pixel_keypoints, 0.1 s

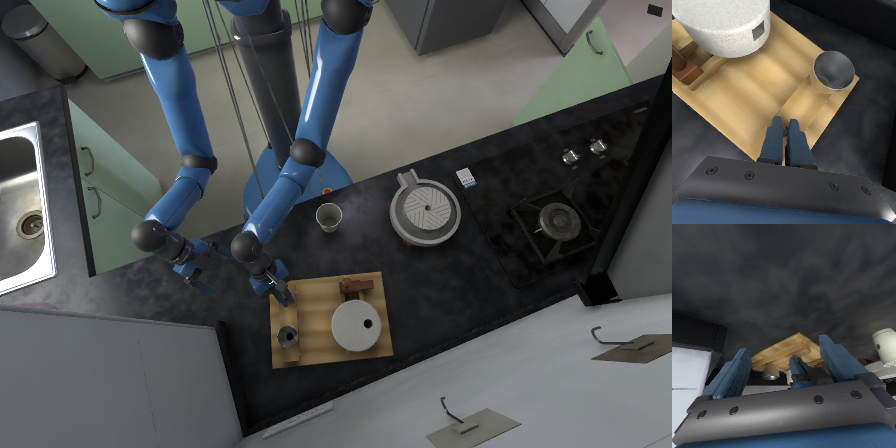R -312 136 943, 52 49 70, 41 -86 29, 94. L -139 214 967, 34 70 62, -81 55 -18, 11. Base. Camera 1036, 0 -32 -95

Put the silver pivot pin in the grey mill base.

R351545500 L429570482447613485453607483 B500500500
